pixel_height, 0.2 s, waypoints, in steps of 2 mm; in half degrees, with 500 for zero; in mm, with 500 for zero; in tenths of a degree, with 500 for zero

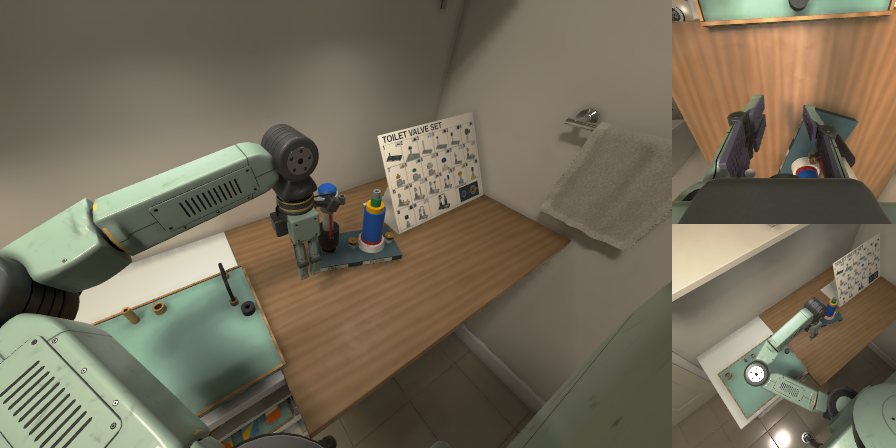R -70 413 370, 0 100 1, -48 -1 88, 47. Base. Camera 1342, 0 64 76, 100 0 0

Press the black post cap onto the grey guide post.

R280268456499513500500 B500500500
